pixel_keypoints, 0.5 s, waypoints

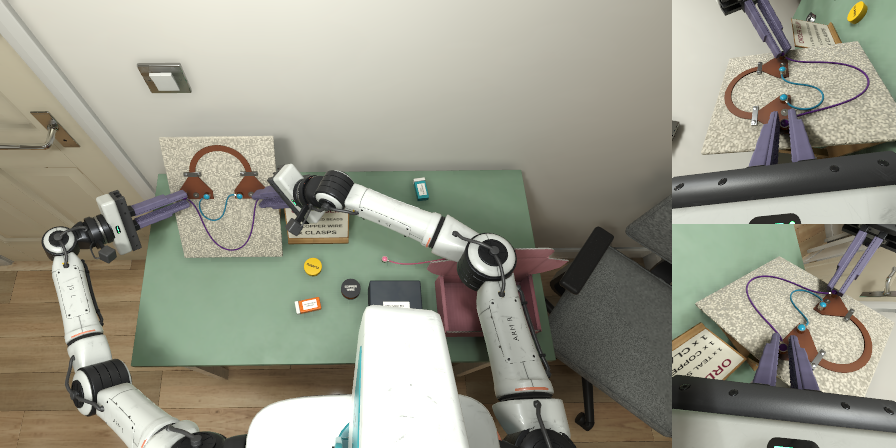R -170 -58 1097, -65 2 76, -56 -69 -46, 15. L -353 -55 1097, 78 -38 49, 6 84 54, 14. Base. Camera 1165, 0 -38 -92

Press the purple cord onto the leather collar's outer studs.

R456453511429462508424453514 L297488509349463506346453513 B500500500
